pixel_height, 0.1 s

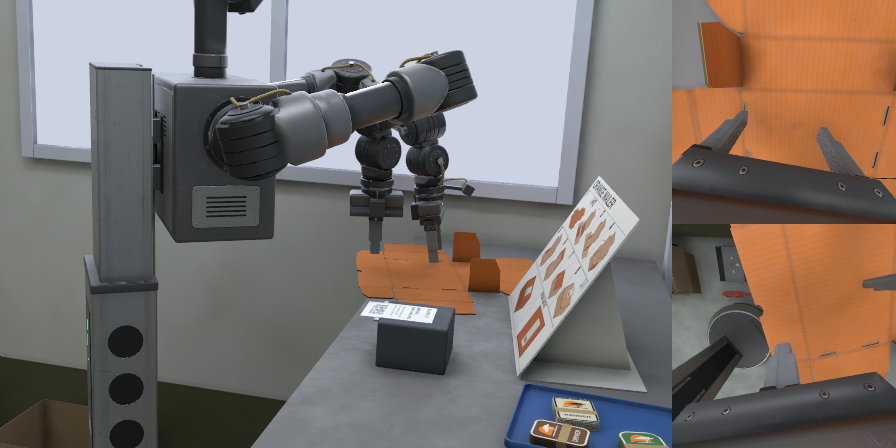R 101 428 1713, 2 100 5, 100 -2 -1, 0. L 245 457 1820, 16 99 0, -19 3 -98, 96. Base. Camera 500, 1 22 98, 100 -4 0

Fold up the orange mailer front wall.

R352253054498500494500 L434250043500500500500 B500500500
